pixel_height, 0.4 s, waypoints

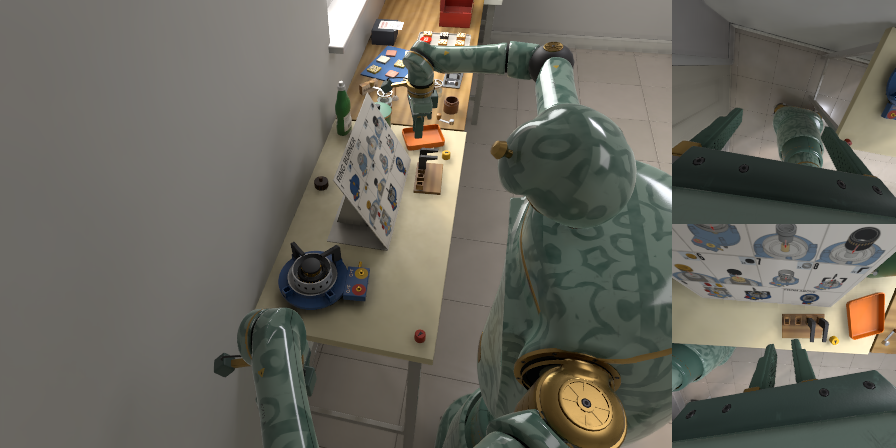R 157 873 1125, 0 100 0, -4 0 100, 22. L -129 814 354, 0 100 0, 25 0 97, 110. Base. Camera 1102, -5 74 67, 100 7 0

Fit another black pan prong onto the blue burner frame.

R421133165501516499500 L292402288500500500500 B500499500
